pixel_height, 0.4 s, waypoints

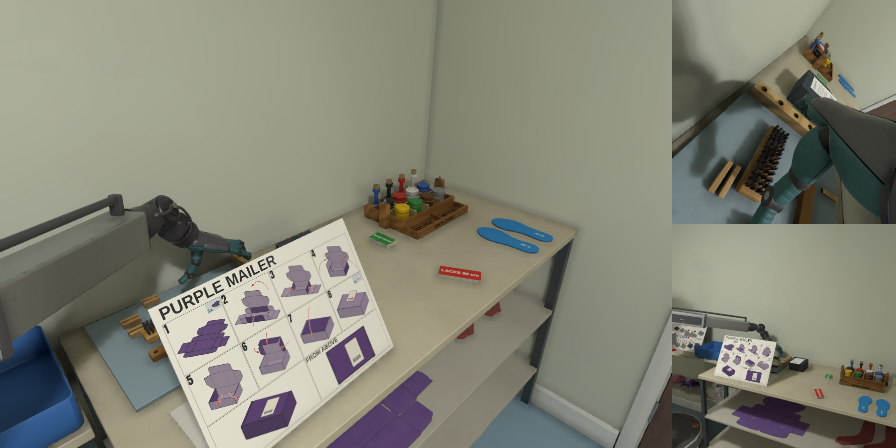R -315 598 909, 0 100 0, 73 1 68, 93, tips 15 -37 105, 22 131 99, 4 132 103, -13 131 101, -32 122 79. Base. Camera 675, -1 46 89, 100 2 0

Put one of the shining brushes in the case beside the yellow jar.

R215279052500501500500t500510508i500489509m500489509r500489510l503493509 B500500500
